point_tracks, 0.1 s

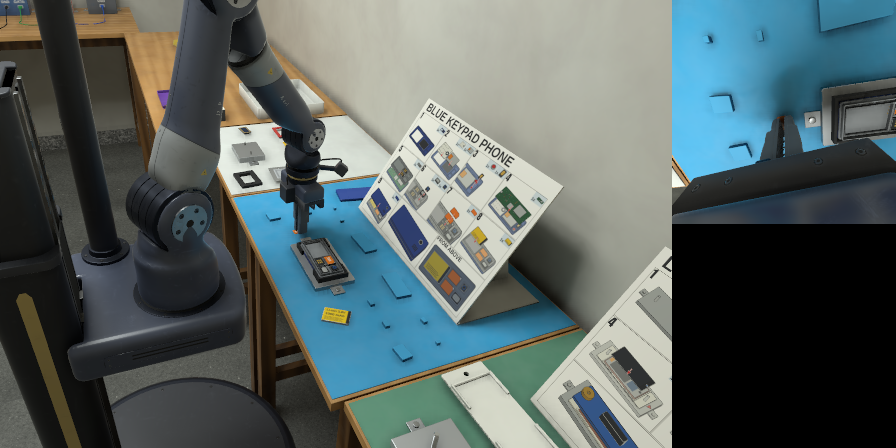R -78 5 1160, -6 83 55, 52 50 -70, 5. Base. Camera 1460, 7 -83 -55
0: (301.2, 177.4, 1.094)
1: (297.1, 222.5, 1.169)
2: (302.5, 228.2, 1.151)
base: (0.000, 0.000, 0.000)

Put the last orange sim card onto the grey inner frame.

0: (303.6, 175.2, 1.095)
1: (299.1, 220.1, 1.170)
2: (305.0, 226.3, 1.151)
